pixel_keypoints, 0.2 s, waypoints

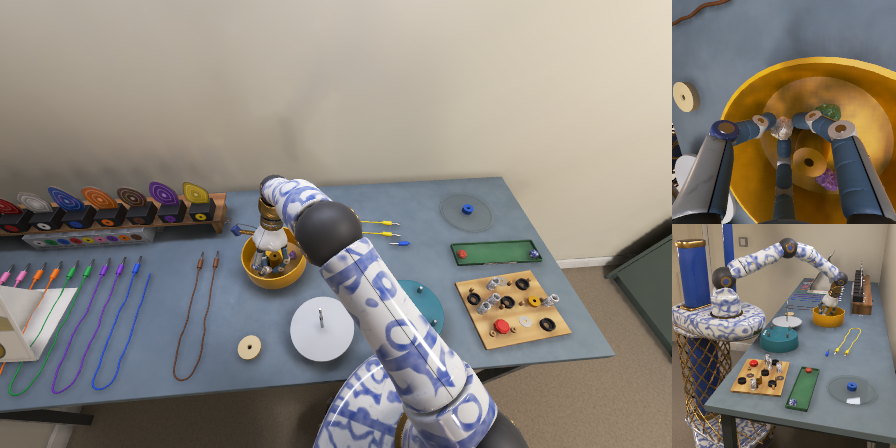R -198 127 813, -20 84 51, 46 -38 80, 25, tips 0 -19 147, 17 10 146, -20 12 146. Base. Head 19 52. Camera 753, 0 -61 -79

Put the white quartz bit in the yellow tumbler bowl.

R434514500424571495437558504t500499500i501501500m499501500 B500500500
